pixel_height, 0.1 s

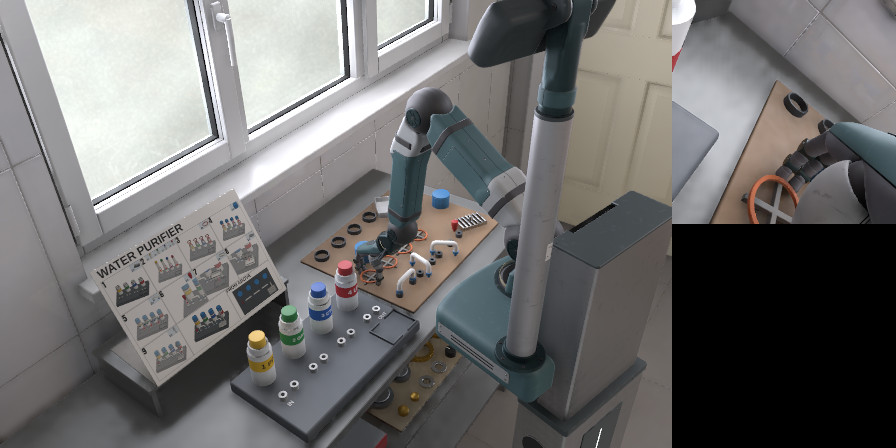R 24 1141 1382, 0 100 0, -63 0 77, 52, tips 16 14 124, 21 82 125, 4 80 125. Base. Camera 1166, -4 57 82, 100 6 0

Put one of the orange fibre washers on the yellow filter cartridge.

R369274026500500500484t500508499i500493500m500492499 B500500500
